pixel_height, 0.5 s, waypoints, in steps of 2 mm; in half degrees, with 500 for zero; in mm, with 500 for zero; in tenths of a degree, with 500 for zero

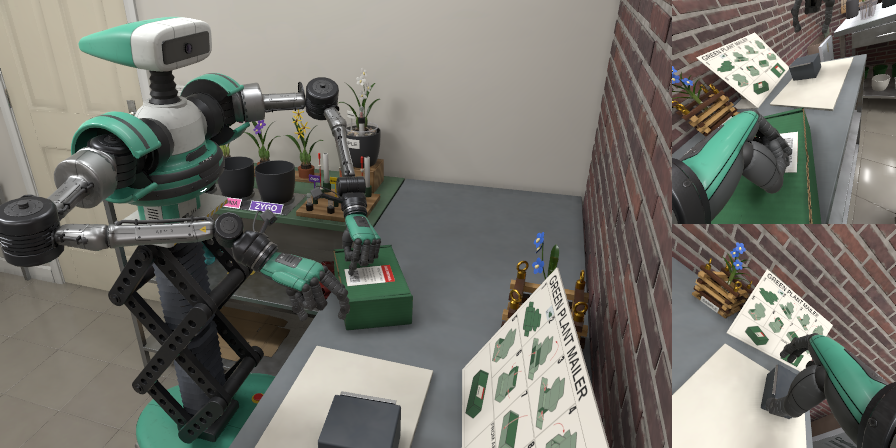R -46 592 822, 31 95 -11, 89 -32 -32, 68, tips 15 5 124, 24 88 126, 6 88 125, -10 40 66, -21 39 59. L 13 710 1154, -19 93 -31, -43 21 88, 0, tips 21 -44 80, 17 -48 124, 6 -43 74, -10 -41 66, -22 -39 60. Base. Camera 1650, -2 45 89, 100 4 0

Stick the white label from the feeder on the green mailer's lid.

R321310529500500500501t500500500i500500500m500500500r500500500l500500500 L370265469500501501500t500499500i501507498m500500500r500500500l500501501 B500500500
